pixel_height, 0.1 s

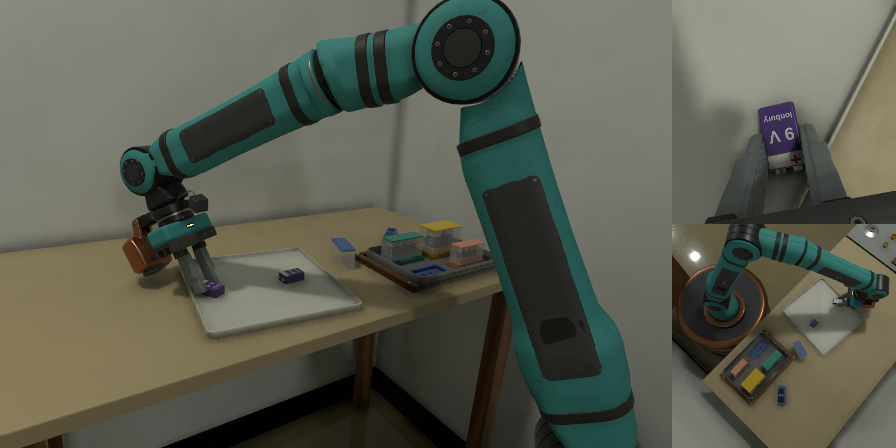R -216 345 718, 45 87 -19, -39 0 -92, 25. Camera 367, 2 29 96, 100 -6 0

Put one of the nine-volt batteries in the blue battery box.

R210269047501503502489
